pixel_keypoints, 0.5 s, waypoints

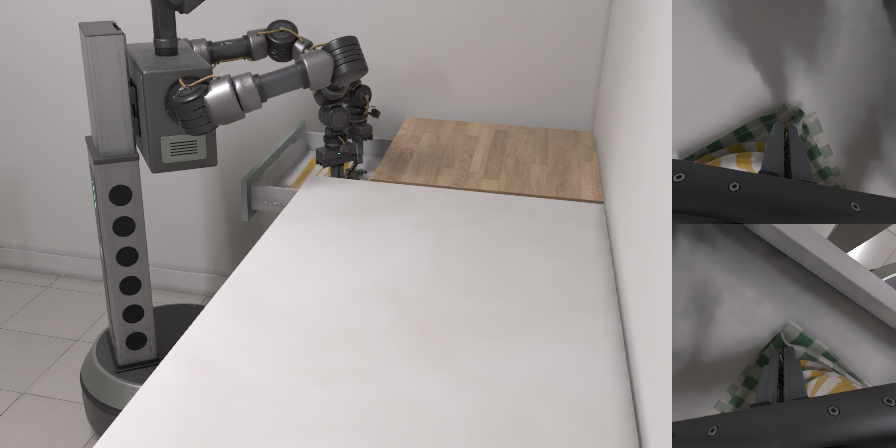R 5 -111 2308, 5 91 40, -86 24 -45, 3. L 71 -204 2520, 4 92 38, 51 31 -80, 3. Base. Camera 1596, 1 -91 -41

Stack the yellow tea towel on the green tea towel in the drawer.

R501386499504444498500446500 L522350501523405503521403500 B500500500
